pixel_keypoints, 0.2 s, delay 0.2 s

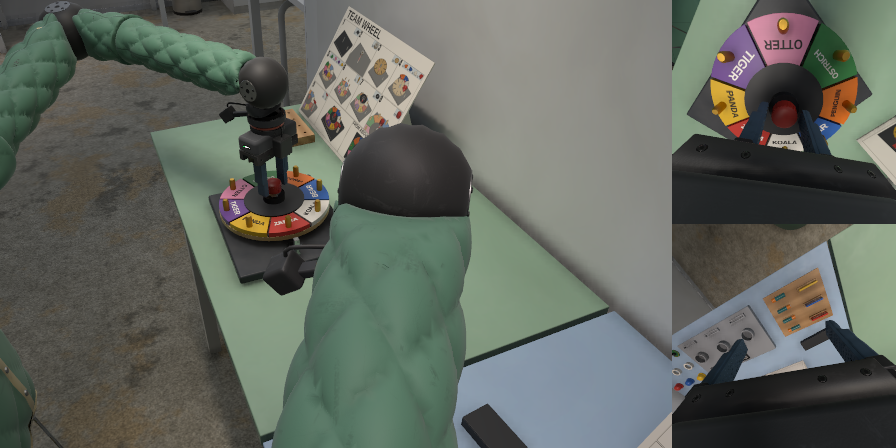R 47 145 504, 1 80 60, -15 -59 79, 110. L -124 -79 1131, 1 80 60, 61 -48 63, 44. Base. Camera 706, -1 -80 -60

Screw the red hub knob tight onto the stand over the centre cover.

R560596500 L431356500434426504439451496 B500500500
